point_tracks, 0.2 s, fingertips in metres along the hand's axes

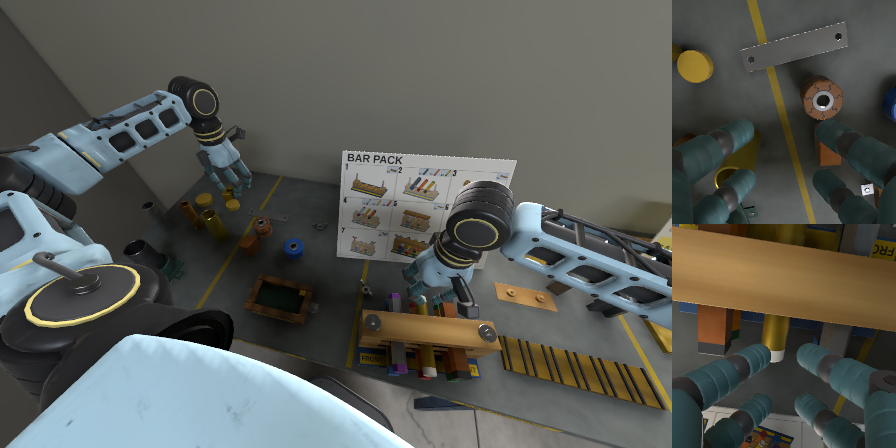R 180 133 448, 0 65 76, -100 4 -4, 15, tips 18 -16 131, 19 16 130, -19 15 131, -19 -16 130. L -278 -105 609, 0 64 77, 88 37 -31, 38, tips 19 27 131, 19 -26 131, -19 -27 131, -19 27 132. Base. Head 29 50. Camera 577, 0 -65 -76
0: (448.1, 257.4, 0.357)
1: (433.8, 288.9, 0.449)
2: (416.5, 289.9, 0.447)
3 thumb: (0.018, -0.016, 0.131)
4 index: (0.019, 0.016, 0.130)
5 middle: (-0.019, 0.015, 0.131)
6 ring: (-0.019, -0.016, 0.130)
10: (214.6, 144.1, 0.517)
11: (240.7, 187.7, 0.600)
12: (225.0, 181.1, 0.618)
13 thumb: (0.019, 0.027, 0.131)
14 index: (0.019, -0.026, 0.131)
15 middle: (-0.019, -0.027, 0.131)
16 ring: (-0.019, 0.027, 0.132)
base: (0.000, 0.000, 0.000)
head: (0.504, 0.867)

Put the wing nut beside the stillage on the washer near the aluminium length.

0: (422.6, 246.1, 0.371)
1: (413.5, 276.8, 0.466)
2: (396.6, 281.2, 0.460)
3 thumb: (0.018, -0.017, 0.132)
4 index: (0.019, 0.018, 0.131)
5 middle: (-0.019, 0.017, 0.132)
6 ring: (-0.019, -0.018, 0.131)
10: (214.6, 143.9, 0.516)
11: (240.8, 187.6, 0.600)
12: (225.0, 180.9, 0.617)
13 thumb: (0.019, 0.028, 0.131)
14 index: (0.019, -0.027, 0.131)
